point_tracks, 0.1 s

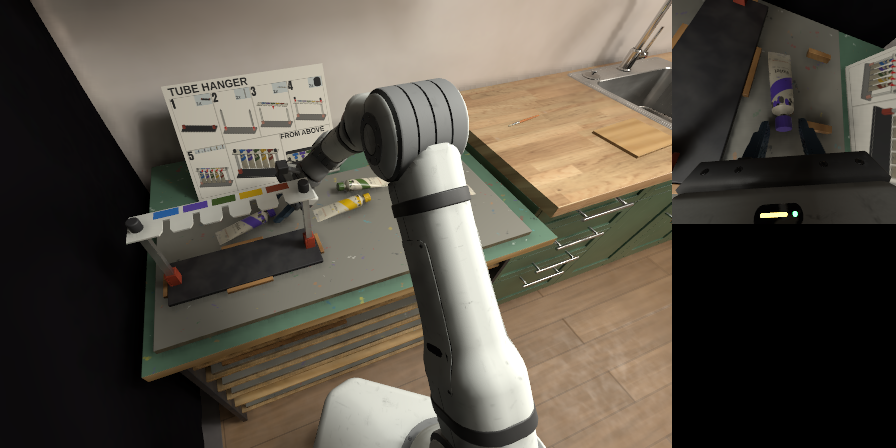R -159 -34 804, -66 59 47, -50 -81 31, 41. Base. Head 14 49. Camera 624, 0 -66 -75
0: (301.7, 179.5, 0.747)
1: (278.7, 219.4, 0.794)
2: (268.4, 200.6, 0.813)
base: (0.000, 0.000, 0.000)
head: (0.247, 0.855)

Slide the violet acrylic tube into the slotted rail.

0: (301.6, 179.7, 0.747)
1: (275.5, 213.5, 0.800)
2: (271.5, 206.5, 0.807)
